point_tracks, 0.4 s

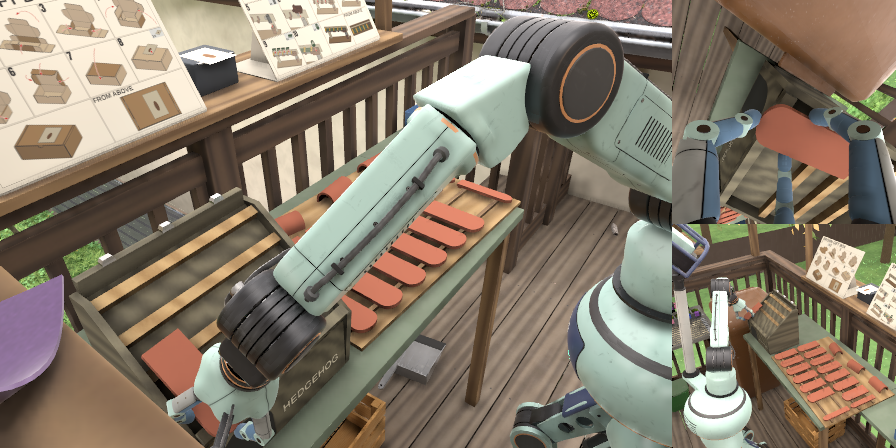R -145 232 646, -35 57 75, -72 -68 18, 62, tips 0 -37 146, 35 21 146, -33 20 146. Base. Camera 728, -4 -82 -57
0: (240.6, 373.3, 0.557)
1: (242.7, 430.5, 0.639)
2: (199.0, 382.6, 0.654)
3: (0.000, -0.037, 0.146)
4: (0.035, 0.021, 0.146)
5: (-0.033, 0.020, 0.146)
base: (0.000, 0.000, 0.000)

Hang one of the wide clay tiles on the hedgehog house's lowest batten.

0: (235.7, 381.3, 0.572)
1: (234.3, 431.6, 0.656)
2: (199.4, 393.2, 0.667)
3: (0.000, -0.026, 0.143)
4: (0.013, 0.012, 0.139)
5: (-0.012, 0.012, 0.139)
